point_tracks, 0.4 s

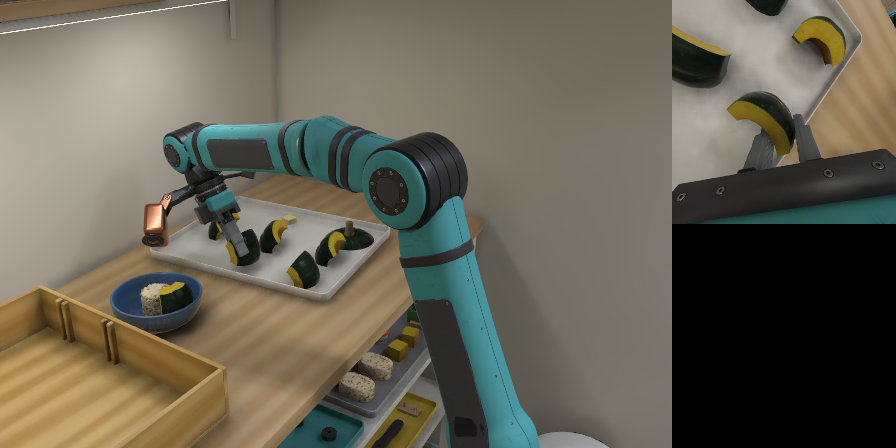R -194 51 1361, 41 90 17, 40 -1 -92, 25. Base. Camera 668, 1 -91 -42
0: (212.5, 194.5, 1.340)
1: (235.8, 248.1, 1.381)
2: (241.7, 248.7, 1.340)
base: (0.000, 0.000, 0.000)

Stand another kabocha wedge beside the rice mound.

0: (252.3, 176.0, 1.348)
1: (243.1, 235.8, 1.361)
2: (247.7, 235.8, 1.322)
